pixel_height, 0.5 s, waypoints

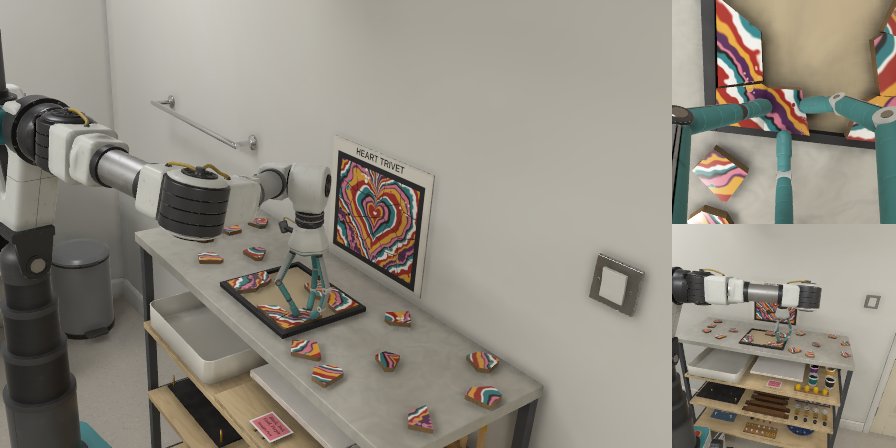R -22 760 1334, 1 100 0, 97 -1 25, 30, tips 0 -20 199, 20 12 199, -18 11 199. Base. Camera 792, 2 38 92, 100 -6 0

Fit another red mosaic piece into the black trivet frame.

R305309033500500500524t500487500i509504500m488507500 B500500500
